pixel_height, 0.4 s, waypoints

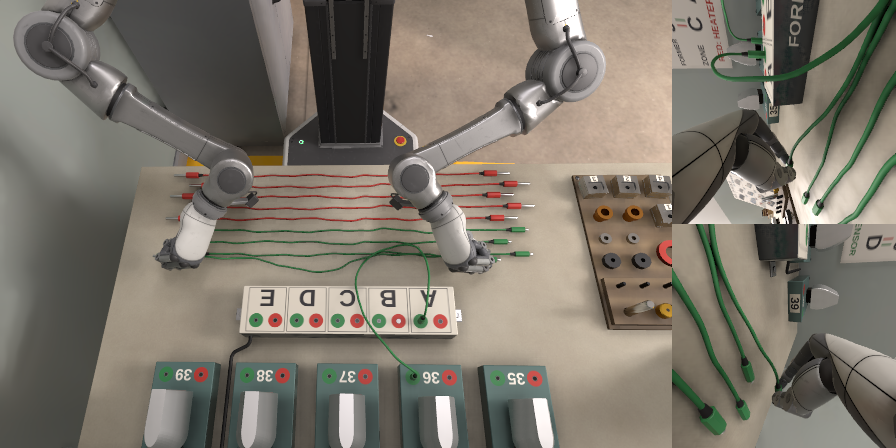R -370 800 286, -81 59 0, -1 -1 -100, 1, tips 16 37 134, 17 61 136, 7 48 72, -11 45 64. L 261 799 271, 80 60 -1, 1 0 100, 0, tips 16 -38 134, 17 -62 136, 7 -48 72, -11 -45 64. Base. Camera 844, -3 92 40, 100 4 0

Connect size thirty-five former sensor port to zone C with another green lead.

R178256089495504446499t500507498i501494498m500500500r500500500 L485258092497496553499t501494498i501507498m500500500r500500500 B500500500
